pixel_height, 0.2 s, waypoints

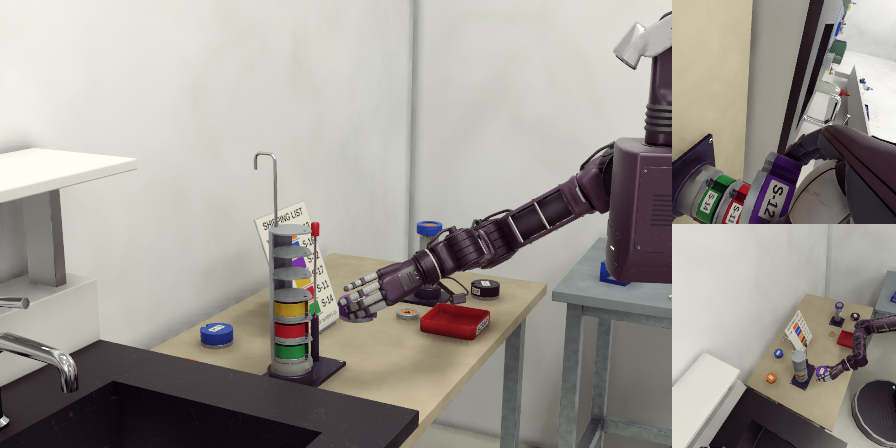R 47 517 1463, -77 49 41, -46 0 -89, 61, tips 13 5 105, 18 78 105, 4 79 105, -12 107 95, -30 100 76. Base. Camera 678, 0 24 97, 100 0 0

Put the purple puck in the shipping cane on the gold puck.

R334288192500499500485t501522497i499486500m500492500r500500500l499500500 B500500500
